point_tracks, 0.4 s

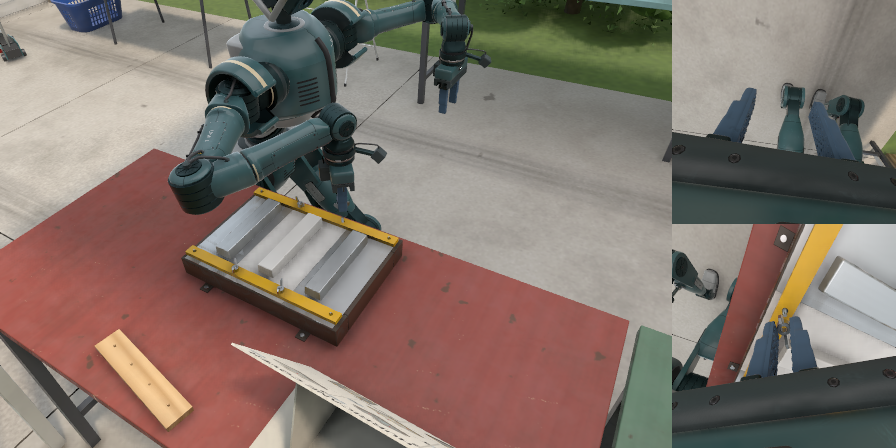R 13 -48 1145, 5 75 66, 12 65 -75, 14. L 311 -335 1408, 6 75 66, -55 57 -61, 57. Base. Camera 842, -5 -75 -66
0: (338.5, 157.8, 1.065)
1: (340.0, 197.4, 1.158)
2: (341.9, 206.7, 1.132)
10: (451.0, 61.1, 1.329)
11: (441.0, 108.6, 1.384)
12: (452.6, 96.8, 1.431)
base: (0.000, 0.000, 0.000)

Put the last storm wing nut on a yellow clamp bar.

0: (338.7, 166.7, 1.080)
1: (340.4, 207.0, 1.167)
2: (341.5, 212.5, 1.152)
10: (450.9, 61.1, 1.329)
11: (441.0, 108.7, 1.384)
12: (452.5, 96.8, 1.431)
